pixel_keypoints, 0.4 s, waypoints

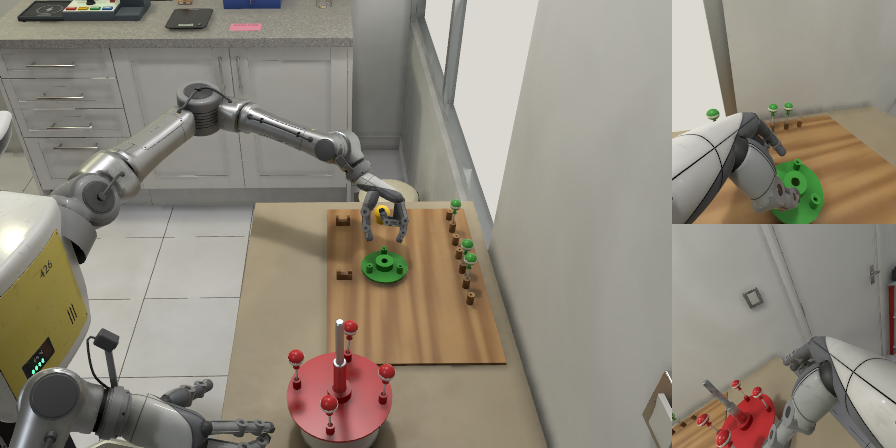R -142 254 849, 57 2 82, 73 44 -52, 104, tips 9 -10 133, 25 112 135, 7 113 135, -11 113 131. L 112 27 1399, -3 100 -1, -100 -3 6, 33, tips 13 -17 134, 16 -84 135, 7 -47 80, -11 -44 71. Base. Camera 986, 0 -78 -62

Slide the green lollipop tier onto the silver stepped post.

R329804500370733500427811500 L548474510535550511560551512t500500500m500500500r500500500 B500500500
